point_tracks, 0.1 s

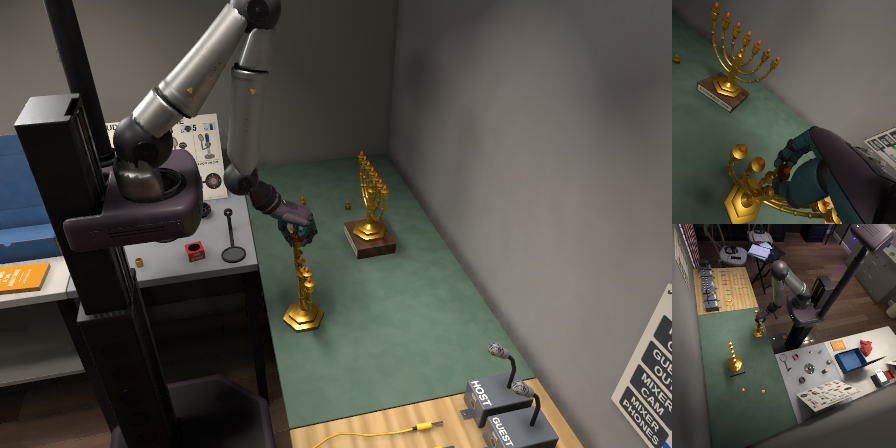R -94 41 1301, 4 82 58, 97 -17 17, 11, tips 15 32 124, 24 57 125, 6 58 125, -10 43 56, -22 42 51. Base. Camera 1024, 0 -82 -58
0: (293.0, 198.8, 1.231)
1: (291.0, 240.5, 1.298)
2: (303.1, 238.3, 1.303)
3: (0.015, 0.032, 0.124)
4: (0.024, 0.057, 0.125)
5: (0.006, 0.058, 0.125)
6: (-0.010, 0.043, 0.056)
7: (-0.022, 0.042, 0.051)
base: (0.000, 0.000, 0.000)

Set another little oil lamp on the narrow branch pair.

0: (292.9, 199.2, 1.233)
1: (293.0, 240.5, 1.300)
2: (301.0, 239.1, 1.303)
3: (0.015, 0.046, 0.120)
4: (0.022, 0.052, 0.123)
5: (0.006, 0.050, 0.121)
7: (-0.021, 0.041, 0.051)
